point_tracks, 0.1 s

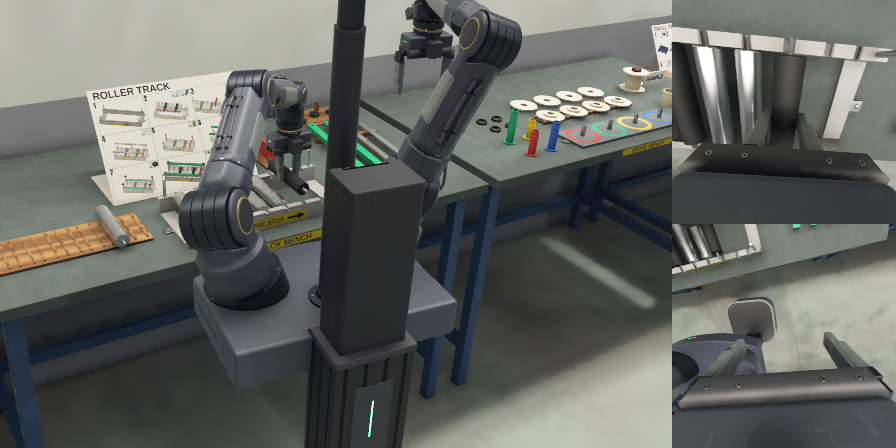R 195 -315 1757, -6 87 49, 90 -17 40, 110. L -127 -130 2027, -6 87 49, 84 -22 49, 35. Base. Camera 981, 6 -87 -49
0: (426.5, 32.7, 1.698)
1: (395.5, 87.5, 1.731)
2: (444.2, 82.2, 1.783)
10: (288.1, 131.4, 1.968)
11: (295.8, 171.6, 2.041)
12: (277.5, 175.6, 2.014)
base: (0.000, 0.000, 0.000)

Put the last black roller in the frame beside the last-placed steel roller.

0: (426.5, 32.8, 1.699)
1: (395.6, 87.5, 1.731)
2: (444.3, 82.2, 1.784)
10: (287.7, 132.3, 1.970)
11: (293.9, 172.9, 2.040)
12: (278.6, 176.2, 2.018)
